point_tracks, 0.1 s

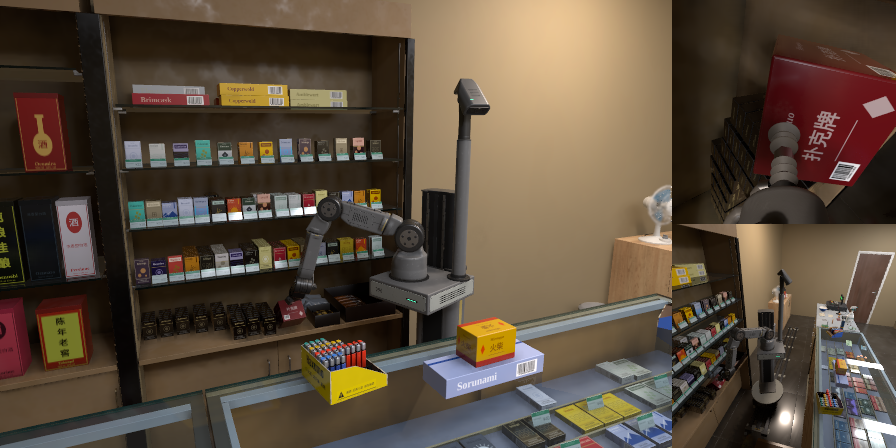R -210 359 2002, -34 52 78, 66 73 -19, 0. Base. Camera 1555, -1 -98 -19
0: (296.1, 291.3, 1.907)
1: (287.5, 300.0, 2.004)
2: (290.3, 303.3, 2.000)
base: (0.000, 0.000, 0.000)

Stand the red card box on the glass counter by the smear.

0: (296.1, 287.2, 1.899)
1: (288.0, 297.6, 1.992)
2: (290.9, 300.9, 1.987)
